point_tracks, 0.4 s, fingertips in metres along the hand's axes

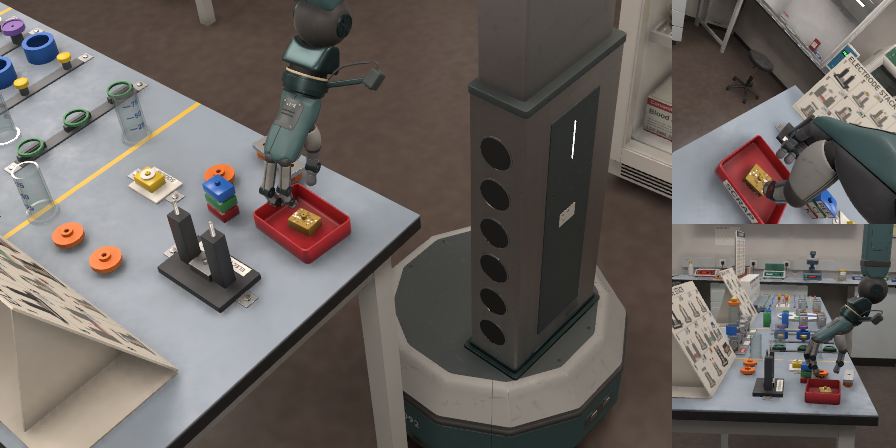R -52 -49 1346, 10 72 69, -58 60 -54, 37, tips 15 20 124, 21 71 126, 4 73 125. Base. Camera 1826, -10 -72 -69
0: (286.6, 120.0, 1.263)
1: (310.0, 176.3, 1.361)
2: (285.5, 199.8, 1.331)
3 thumb: (0.015, 0.020, 0.124)
4 index: (0.021, 0.071, 0.126)
5 middle: (0.004, 0.073, 0.125)
base: (0.000, 0.000, 0.000)

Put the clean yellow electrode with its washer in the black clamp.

0: (278.6, 77.0, 1.216)
1: (303.2, 138.7, 1.313)
2: (278.8, 161.4, 1.284)
3 thumb: (0.015, 0.022, 0.125)
5 middle: (0.004, 0.072, 0.125)
